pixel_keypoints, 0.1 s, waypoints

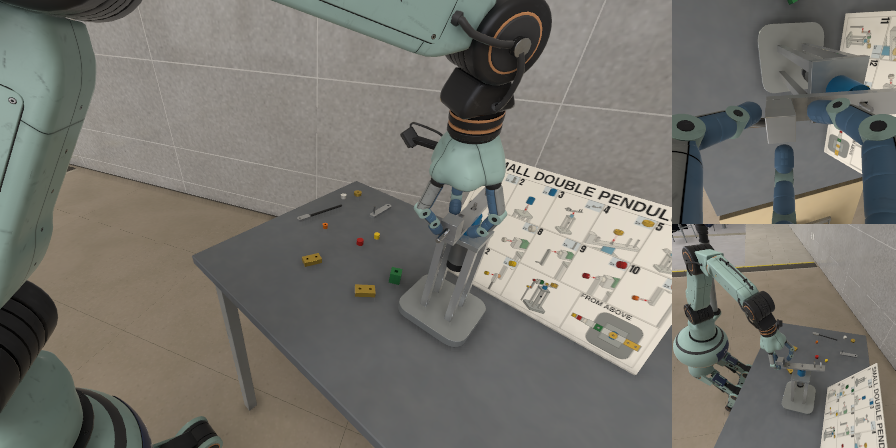R 183 -5 474, 13 71 69, 96 -27 9, 43, tips 0 -29 146, 27 15 147, -24 14 147. Base. Camera 529, 4 -83 -56

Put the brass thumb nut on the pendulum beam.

R637360462604477469640462468t500501500i498499500m500500500 B500500500
